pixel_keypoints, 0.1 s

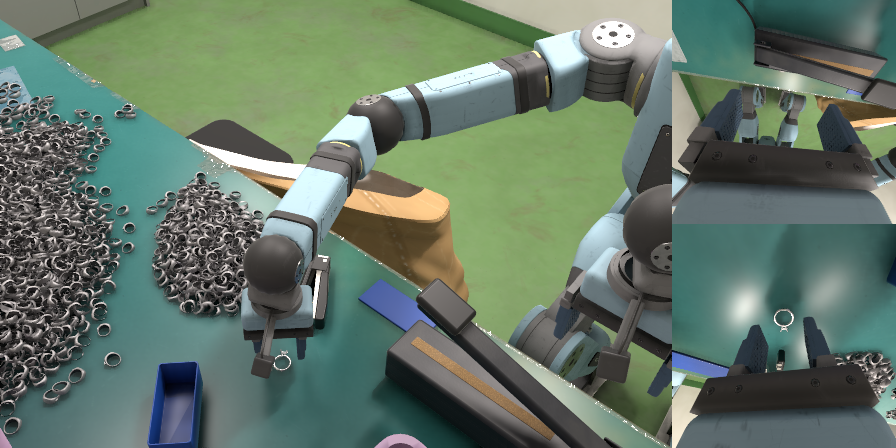R -80 176 982, 0 72 69, -100 4 -5, 46. L 288 129 702, 0 72 69, -74 -47 48, 94. Camera 851, 0 -72 -69

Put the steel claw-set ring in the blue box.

R441612515468688513423691514 L812567500
